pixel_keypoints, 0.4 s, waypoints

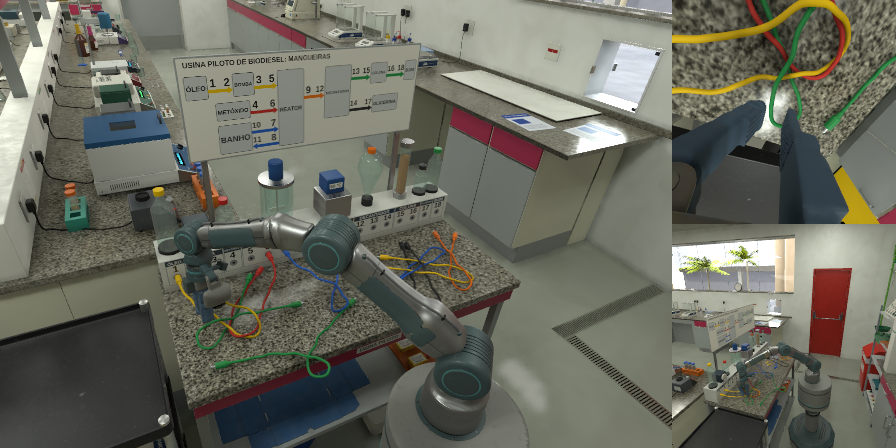R -357 257 1188, 0 90 43, 60 34 -73, 24. Base. Camera 962, 4 -83 -55

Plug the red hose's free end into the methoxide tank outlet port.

R364593521367641518377650523 B500500500
